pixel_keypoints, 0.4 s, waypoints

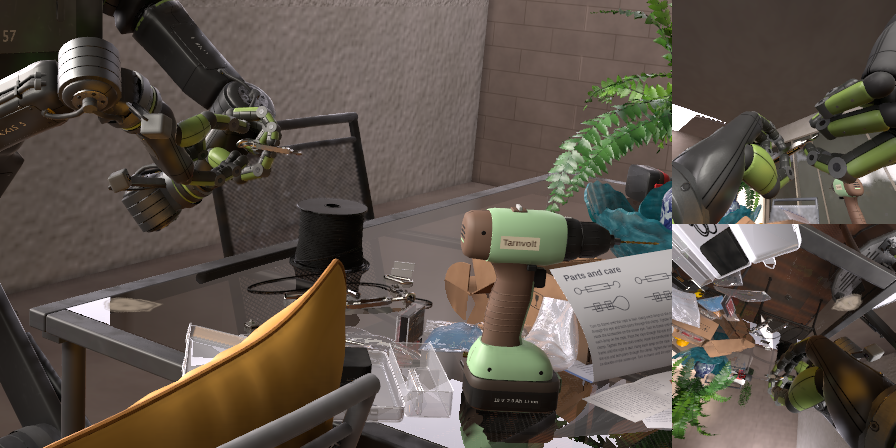R -119 -98 1357, 78 -19 60, -16 86 48, 27, tips 15 27 124, 23 68 125, 6 70 125, -10 40 61, -21 39 55. L -71 -96 1402, 83 19 -53, -23 97 -1, 0, tips 17 -36 106, 19 -53 108, 6 -45 62, -10 -43 56, -22 -41 51. Camera 481, 7 -97 -24

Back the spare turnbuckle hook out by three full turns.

R312400498400354499397401498t500500500i500499500m500496501r500500504l500500503 L370364500441398500445370500t501489494i503512492m500500500r500500500l501500500
